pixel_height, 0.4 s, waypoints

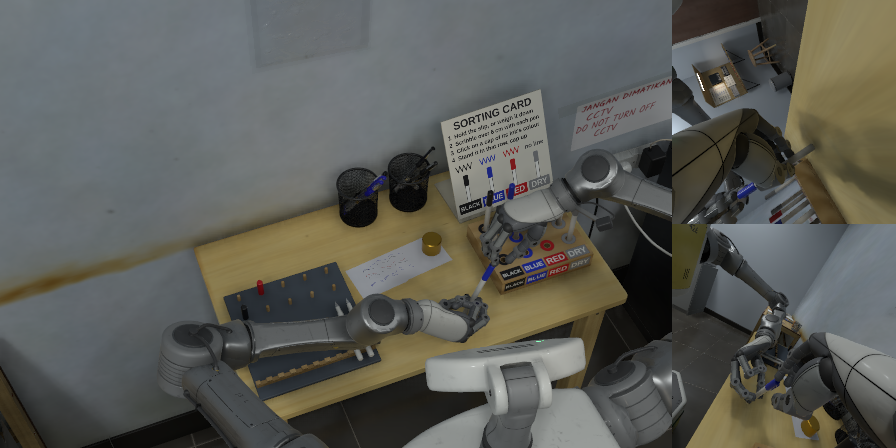R 261 1450 1100, -32 93 -16, -92 -35 -16, 18, tips 16 34 134, 26 67 135, 6 68 136, -11 43 71. L 206 1552 1069, 52 31 80, -80 -17 58, 4, tips 17 -42 133, 26 -62 135, 7 -62 135, -11 -39 65. Base. Camera 1602, -3 77 63, 100 3 0

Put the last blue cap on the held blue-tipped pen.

R497261138498500500500t500500500i500500500m500500500r500500500 L469302050498500499496t502474488i496515494m499514493r500500500 B500500500
